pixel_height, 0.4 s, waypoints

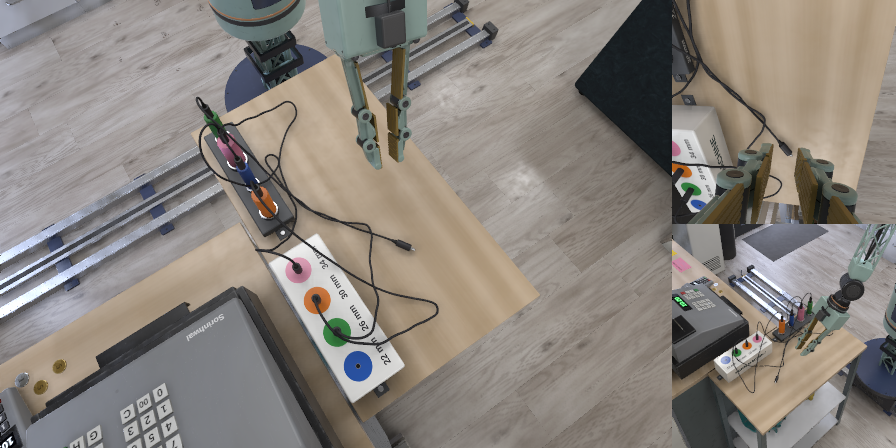R 55 550 319, 12 85 -52, 92 10 38, 27. Camera 705, -4 94 33, 100 4 0

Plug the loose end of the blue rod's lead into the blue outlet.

R412186147522455507500
